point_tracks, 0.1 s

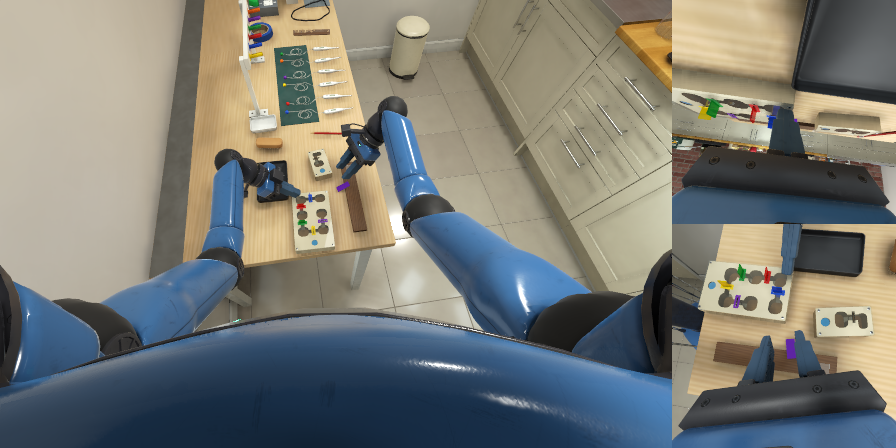R 26 -165 861, -53 54 65, -42 -84 35, 31. L -131 -100 902, 69 29 66, -3 -90 43, 0. Camera 821, 0 -43 -90
0: (367.0, 140.7, 0.783)
1: (347.0, 175.8, 0.852)
2: (339.9, 163.0, 0.870)
10: (261.8, 177.2, 0.823)
11: (294.2, 189.2, 0.906)
12: (294.0, 194.5, 0.898)

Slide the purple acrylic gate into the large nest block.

0: (370.0, 137.5, 0.792)
1: (349.2, 173.1, 0.856)
2: (342.8, 160.9, 0.878)
10: (262.0, 177.3, 0.824)
11: (294.4, 189.4, 0.908)
12: (294.2, 194.7, 0.899)
